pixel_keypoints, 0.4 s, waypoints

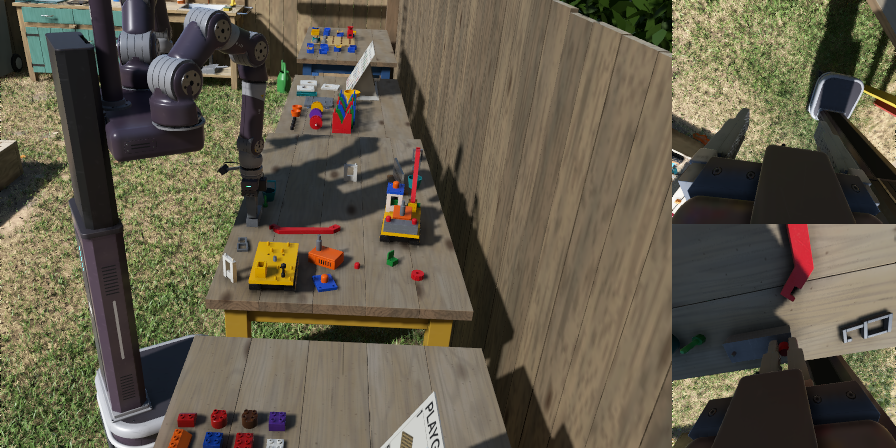R -260 -37 1854, -4 89 45, -2 45 -89, 14. L -612 -464 2160, -4 89 46, 49 42 -77, 94. Base. Camera 1677, 4 -89 -46

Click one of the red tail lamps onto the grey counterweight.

R415429500417479497415483504 L328258500336314500327302500 B499500500
